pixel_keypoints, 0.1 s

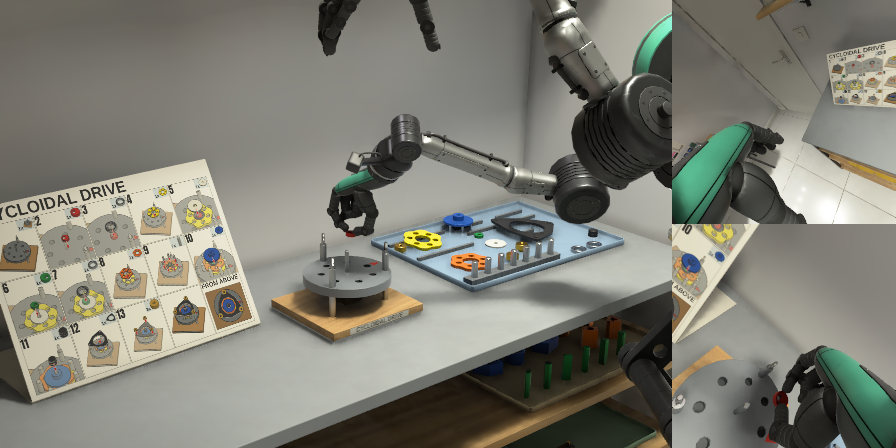R 28 19 1854, -1 94 34, -70 -25 66, 7, tips 17 31 107, 19 60 108, 6 45 63, -11 43 57, -22 41 52. L 52 -208 1198, 0 94 33, 100 -1 2, 96, tips 15 12 123, 21 -106 124, 4 -106 125, -13 -107 122, -28 -104 102. Base. Camera 1572, 0 -94 -34

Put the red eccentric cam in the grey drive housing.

R514426489517527490509522488t500502498i501495497m500500500r500500500l500500500 L545103500 B500500500
